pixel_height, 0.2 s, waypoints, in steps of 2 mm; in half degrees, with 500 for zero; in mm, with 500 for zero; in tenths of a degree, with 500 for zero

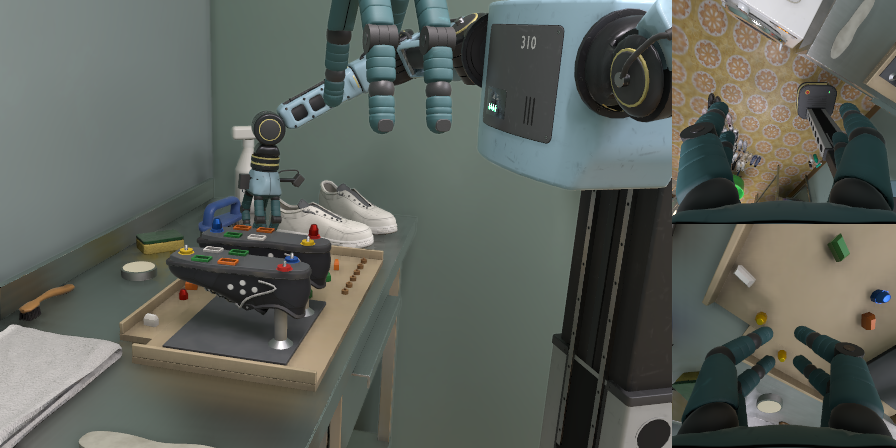R -150 432 1391, -8 100 -5, 45 -1 -89, 21, tips 18 -19 131, 19 19 131, -19 18 131, -19 -18 131. L 33 51 486, 0 100 0, -23 0 97, 112, tips 19 66 131, 19 -66 131, -19 -66 131, -19 66 131. Base. Camera 1413, 1 28 96, 100 -3 0

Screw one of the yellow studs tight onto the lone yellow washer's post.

R252239477501476500499t500500500i500500500m500500500r500500500 L379099681 B500500500
